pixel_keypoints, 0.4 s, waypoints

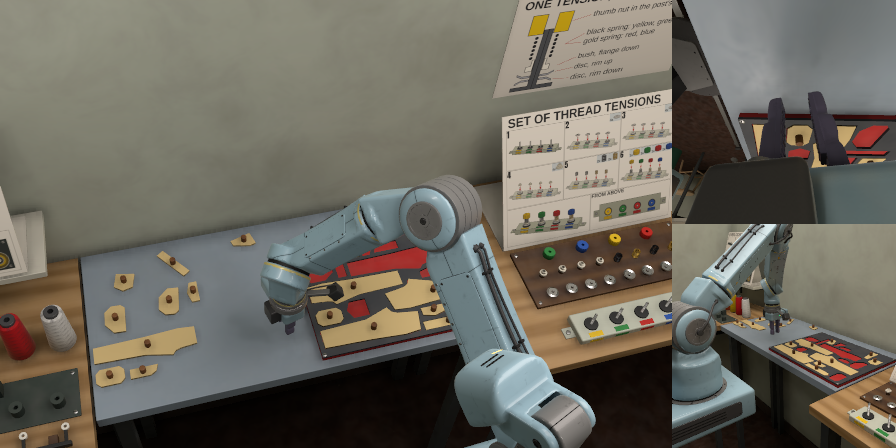R -92 197 1495, -5 63 77, -49 -69 53, 21. Base. Camera 1343, 5 -63 -78

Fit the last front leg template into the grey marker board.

R367607487378670490366648488 B500500500
